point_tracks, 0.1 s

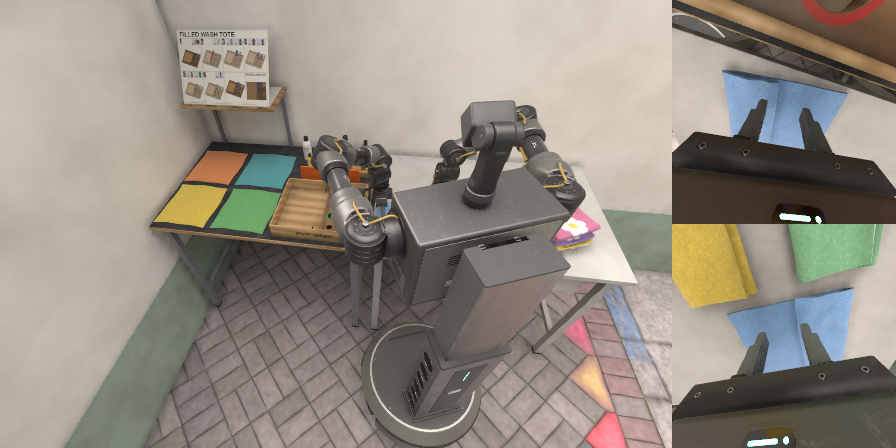R 416 -64 1402, -6 66 75, -10 75 -66, 46. L 206 -61 1416, 18 67 72, 10 -74 66, 46. Base. Camera 1855, -6 -67 -74
0: (439.4, 187.6, 1.311)
1: (430.4, 202.8, 1.423)
2: (431.9, 213.7, 1.380)
10: (380.1, 188.7, 1.329)
11: (382.3, 203.7, 1.437)
12: (382.3, 214.6, 1.394)
base: (0.000, 0.000, 0.000)

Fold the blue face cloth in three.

0: (439.8, 184.9, 1.303)
1: (430.7, 200.4, 1.415)
2: (432.2, 211.3, 1.371)
10: (380.2, 186.2, 1.320)
11: (382.3, 201.5, 1.428)
12: (382.3, 212.4, 1.385)
